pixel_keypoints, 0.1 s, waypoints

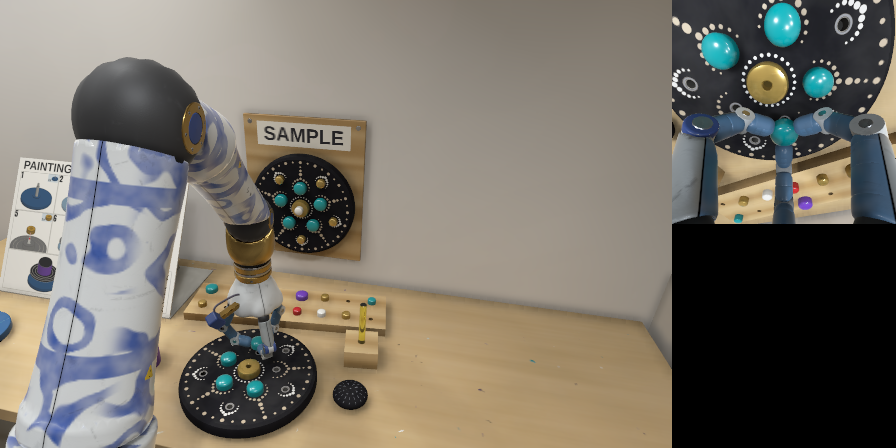R -137 216 777, -2 90 44, -47 -39 79, 22, tips 0 -19 131, 17 9 132, -16 9 131. Base. Camera 1377, 1 -90 -44

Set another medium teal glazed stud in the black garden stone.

R418598502425689510420676495t500506497i491494495m509496495 B500499500
